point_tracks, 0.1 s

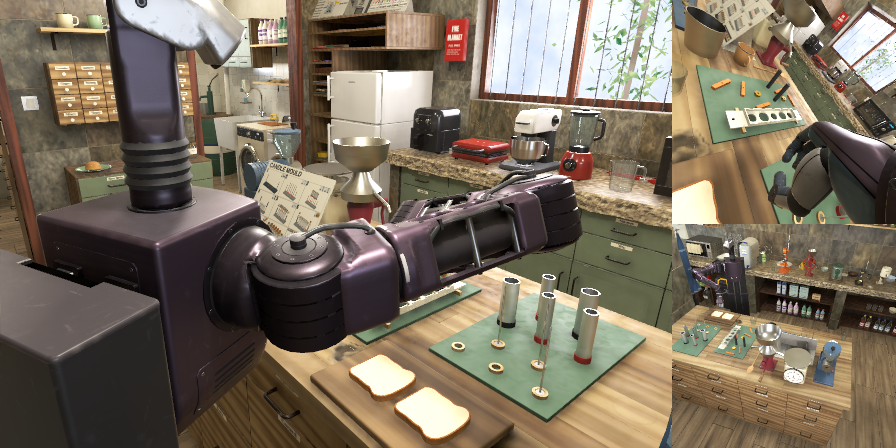R 151 133 959, 1 95 33, 34 -31 89, 6, tips 14 26 91, 15 53 92, 6 37 62, -8 34 55, -19 34 49. Base. Camera 1537, -1 -94 -33
0: (411.3, 233.1, 0.920)
1: (407.4, 291.0, 0.947)
2: (409.9, 285.5, 0.971)
3: (0.014, 0.026, 0.091)
4: (0.015, 0.053, 0.092)
5: (0.006, 0.037, 0.062)
6: (-0.008, 0.034, 0.055)
7: (-0.019, 0.034, 0.049)
base: (0.000, 0.000, 0.000)

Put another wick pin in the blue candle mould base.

0: (419.8, 234.6, 0.914)
1: (415.6, 292.9, 0.941)
2: (418.0, 287.2, 0.965)
7: (-0.018, 0.034, 0.048)
